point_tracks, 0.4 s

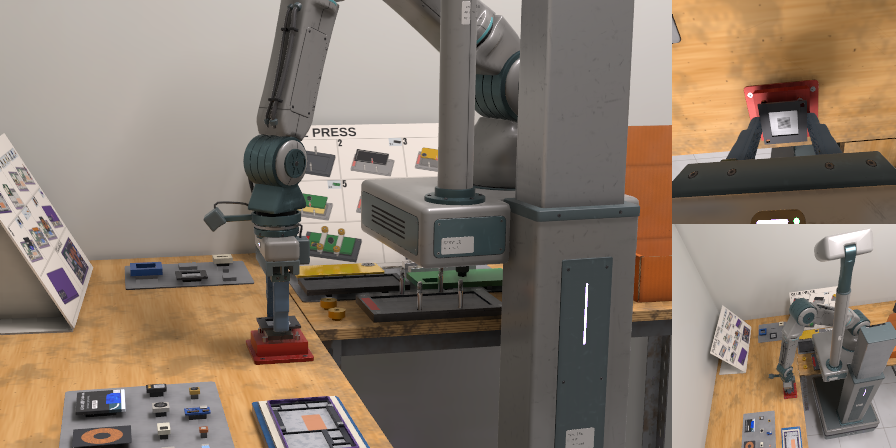R -83 132 1505, 0 98 19, -20 -19 96, 55. Base. Camera 460, 0 -98 -18
0: (275.5, 233.0, 1.482)
1: (280.6, 322.8, 1.469)
2: (272.9, 308.5, 1.541)
base: (0.000, 0.000, 0.000)

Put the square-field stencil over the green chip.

0: (275.8, 235.8, 1.482)
1: (280.6, 325.1, 1.471)
2: (273.3, 311.7, 1.539)
